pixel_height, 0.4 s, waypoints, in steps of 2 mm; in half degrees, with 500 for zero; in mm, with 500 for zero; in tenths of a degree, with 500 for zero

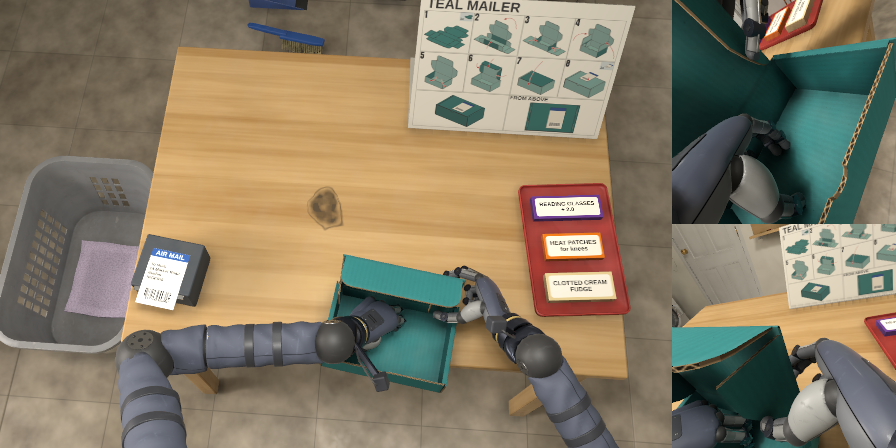R 191 1263 393, -75 64 17, 23 0 97, 52, tips 17 11 125, 23 78 125, 6 78 125, -10 40 67, -21 39 60. L 76 1367 345, 1 100 1, -75 1 -66, 55, tips 15 -12 124, 24 -82 125, 6 -82 125, -10 -40 66, -22 -39 60. Base. Camera 2124, -1 92 39, 100 1 0

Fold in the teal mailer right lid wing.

R443294430500500500493t499500500i500492500m500493500r500500500l500500500 L377337370500499499497t504495500i500500500m500497501r500500500l500500500 B500500500
